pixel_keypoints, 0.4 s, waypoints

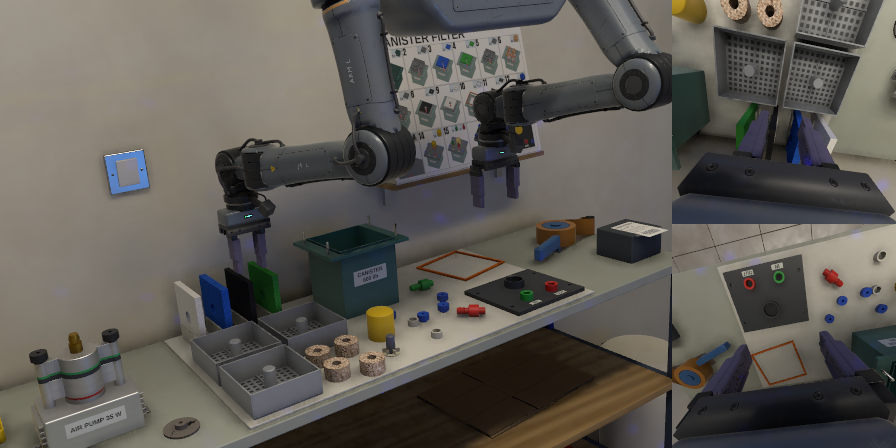R 367 -61 1614, 9 96 27, -85 22 -48, 94. L -179 83 1459, 9 96 27, -85 22 -48, 42. Base. Camera 651, -9 -96 -27

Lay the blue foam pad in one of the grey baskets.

R656382500 L411474505397559505424553506 B500500500
